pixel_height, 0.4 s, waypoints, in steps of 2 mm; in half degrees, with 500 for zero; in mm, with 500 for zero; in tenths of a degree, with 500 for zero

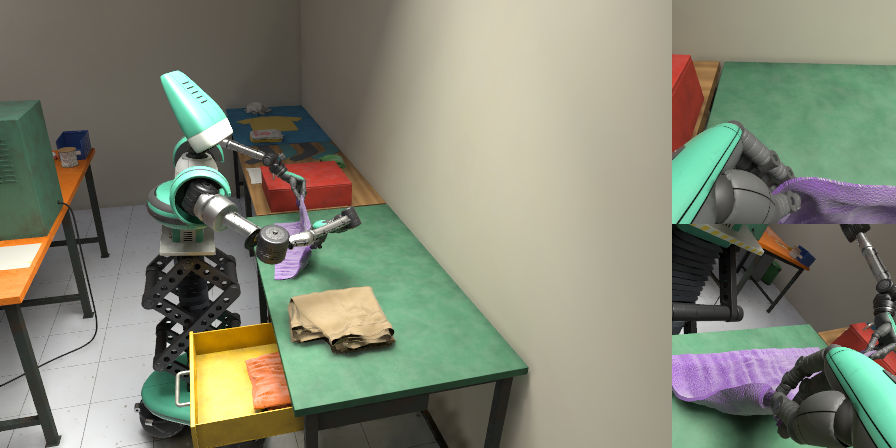R -61 920 1729, -20 96 18, -70 -27 66, 0, tips 24 59 118, 21 73 125, 5 38 120, -13 56 122, -28 58 109. L -146 907 2154, 22 78 -59, -89 -9 -45, 0, tips 15 -39 125, 21 -53 126, 2 -50 125, -13 -47 122, -28 -49 109. Base. Camera 1841, 0 43 90, 100 -1 0

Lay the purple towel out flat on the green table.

R333257431496524497500t495516489i500486497m500499499r500500500l500501500 L318209433509490512501t505461479i497525488m503509494l500499500 B500500500
